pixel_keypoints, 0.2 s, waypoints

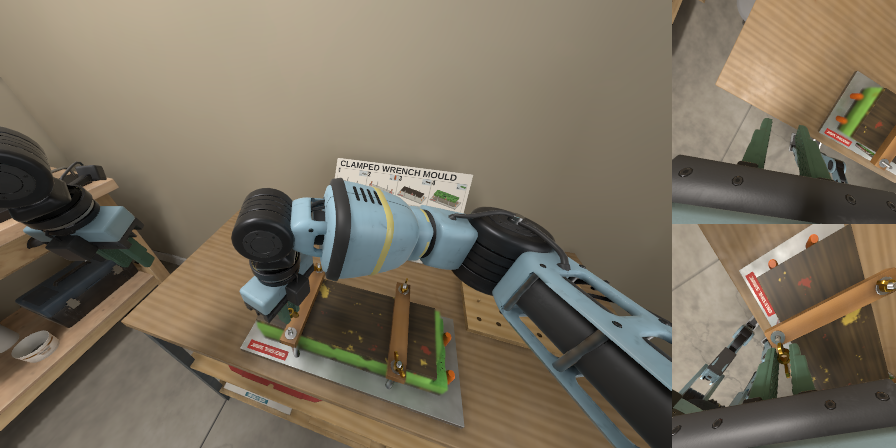R -86 160 412, 0 77 64, 52 -55 66, 15. L -367 65 408, 0 61 79, 100 0 1, 30. Base. Head 0 40. Camera 581, 0 -77 -64

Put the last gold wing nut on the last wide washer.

R442578512448644522455630498 B500500500
